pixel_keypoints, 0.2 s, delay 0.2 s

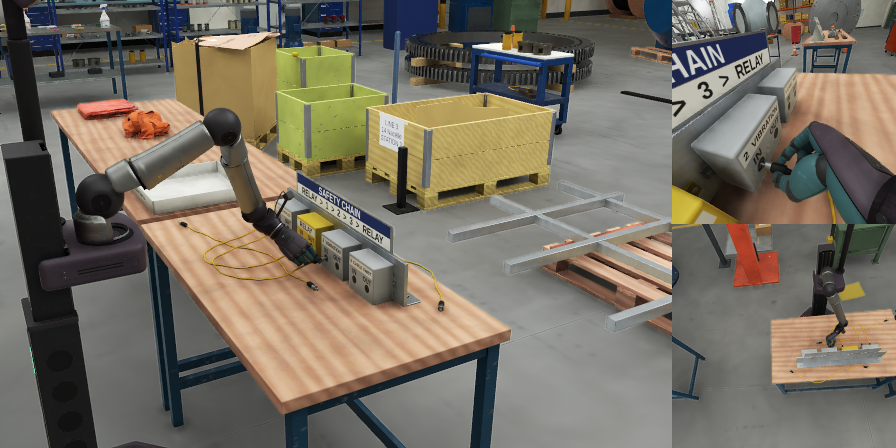R -59 106 2116, 57 59 57, 49 32 -81, 4, tips 14 31 124, 16 56 125, 6 45 63, -10 43 56, -22 42 51. Base. Camera 915, 0 -93 -37

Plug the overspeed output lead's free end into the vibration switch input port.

R460513507483546505485548508t505526490i505474488m500500500r499499500l500500500 B500500500
